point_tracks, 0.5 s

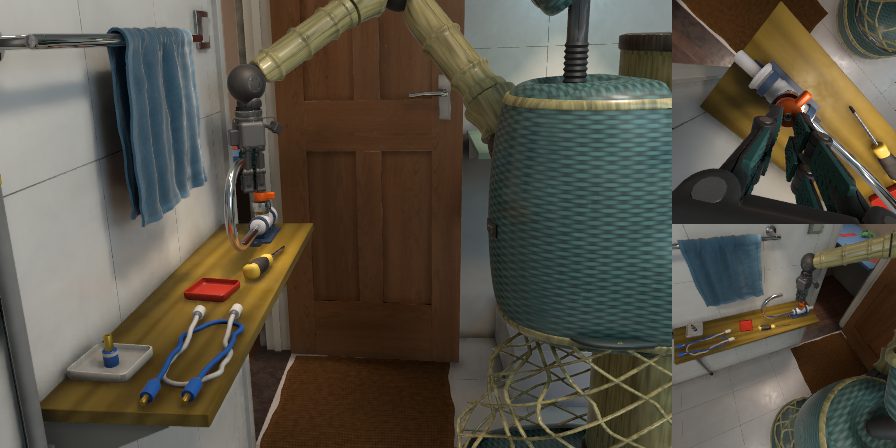R -195 -96 1556, 3 96 27, 34 25 -91, 16. Base. Camera 457, -4 -96 -27
0: (248.8, 131.5, 1.524)
1: (250.6, 181.0, 1.573)
2: (254.0, 183.9, 1.540)
base: (0.000, 0.000, 0.000)

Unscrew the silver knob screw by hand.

0: (251.3, 130.3, 1.538)
1: (260.6, 179.5, 1.583)
2: (248.8, 182.1, 1.559)
